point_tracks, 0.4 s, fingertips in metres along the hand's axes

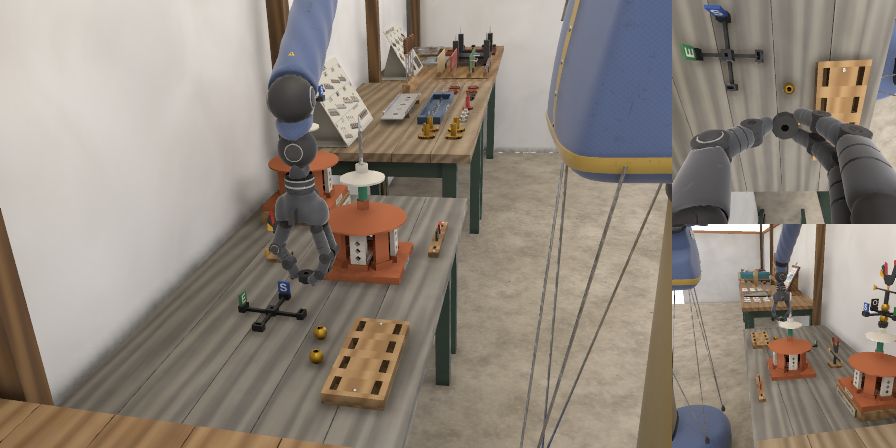R -63 97 1378, 4 93 38, 93 10 -35, 24, tips 0 -25 176, 15 21 177, -15 22 178. Base. Camera 784, -6 -92 -38
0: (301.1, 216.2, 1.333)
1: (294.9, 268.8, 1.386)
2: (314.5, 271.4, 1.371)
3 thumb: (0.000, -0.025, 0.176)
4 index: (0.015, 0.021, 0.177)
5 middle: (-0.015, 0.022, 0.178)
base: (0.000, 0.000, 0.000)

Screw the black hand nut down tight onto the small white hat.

0: (312.5, 172.1, 1.382)
1: (309.4, 225.6, 1.428)
2: (323.1, 225.4, 1.426)
3 thumb: (0.000, -0.012, 0.172)
4 index: (0.015, 0.013, 0.175)
5 middle: (-0.015, 0.010, 0.174)
